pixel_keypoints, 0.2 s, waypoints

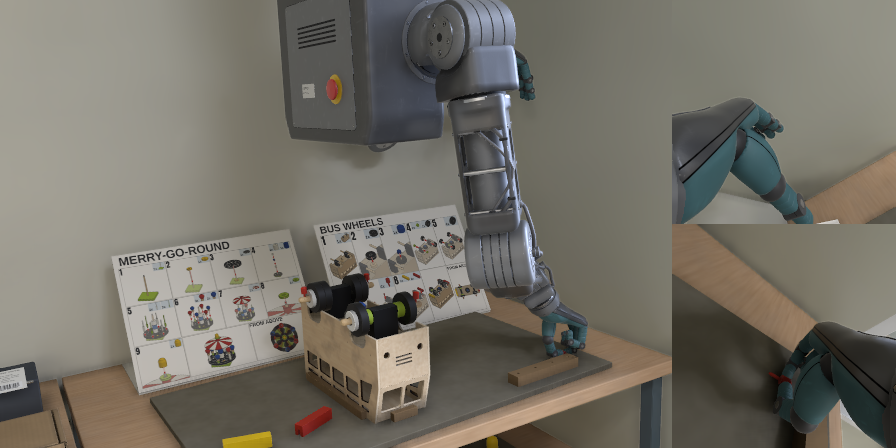R 480 283 1442, 8 99 13, 91 -13 39, 0, tips 17 37 105, 19 56 107, 7 44 63, -10 42 57. L 407 -298 1597, 6 98 19, -89 14 -44, 96, tips 15 12 123, 21 -106 124, 4 -106 125, -13 -107 122. Base. Camera 589, -6 -98 -19

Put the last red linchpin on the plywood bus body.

R722602497721687497728685497t504521486i505479484m500500499r500500499 L672229500 B500500500
